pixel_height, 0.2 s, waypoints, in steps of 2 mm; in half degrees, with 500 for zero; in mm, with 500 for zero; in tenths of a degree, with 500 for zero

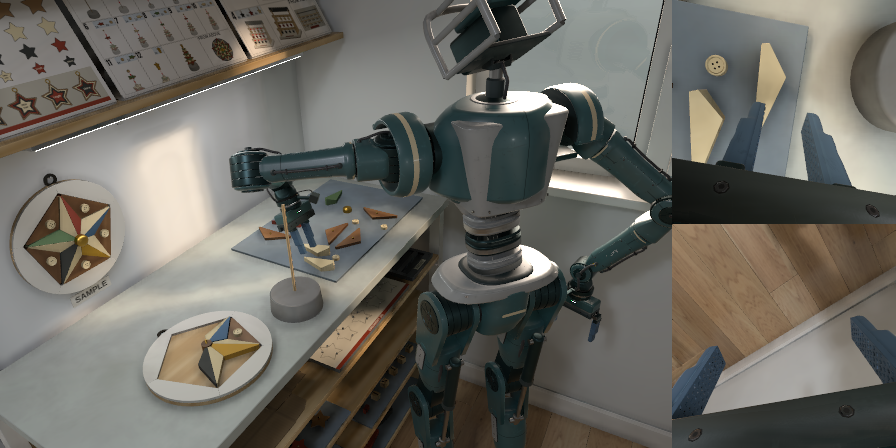R 630 1070 1209, -2 100 0, -60 -1 80, 110. L -141 758 1259, 28 93 -23, -59 -2 -81, 33. Base. Camera 1700, -4 48 88, 100 8 0

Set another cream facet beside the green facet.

R572326315 L313248463500489499500 B500500500
